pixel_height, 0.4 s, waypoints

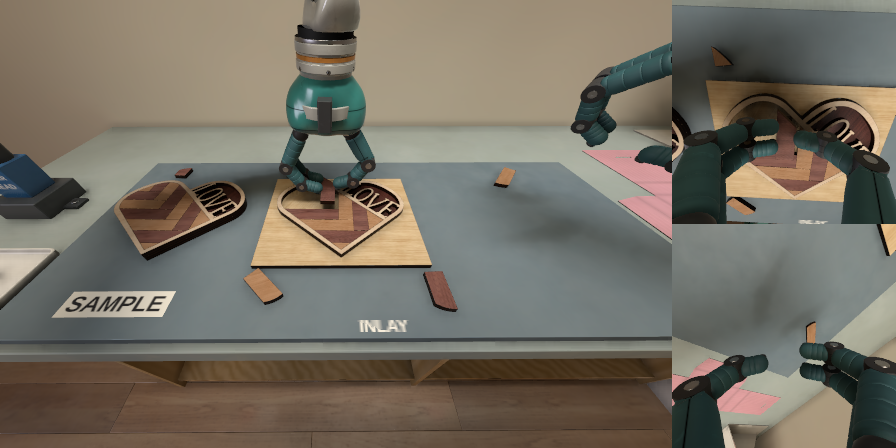R 311 117 235, 5 94 33, -69 -21 69, 30, tips 0 -24 130, 12 23 131, -12 23 131. L -14 200 276, -2 100 1, 100 2 -1, 14, tips 0 18 130, 12 -13 131, -12 -13 131. Base. Head 0 45. Camera 238, 0 71 71, 100 0 0

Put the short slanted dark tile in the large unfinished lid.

R615148120500500500501t500499500i500500500m500501501 L327191032500500500486t500496498i500502499m500502499 E504495
